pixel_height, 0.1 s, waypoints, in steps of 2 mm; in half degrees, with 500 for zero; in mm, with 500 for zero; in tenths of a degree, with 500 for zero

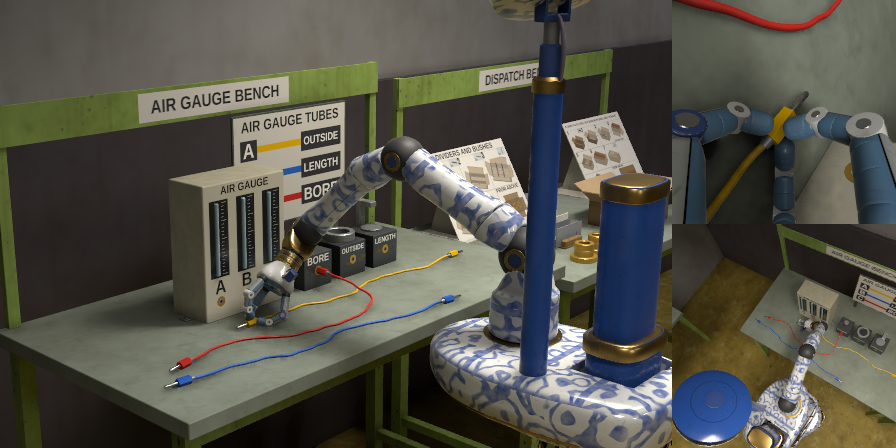R -191 798 2141, -50 70 -51, -87 -37 34, 13, tips 0 -18 132, 7 4 132, -14 9 133. Base. Camera 1671, 0 26 97, 100 0 0

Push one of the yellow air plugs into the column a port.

R247305454500502501487t500505498i497498498m506496496 B500500500
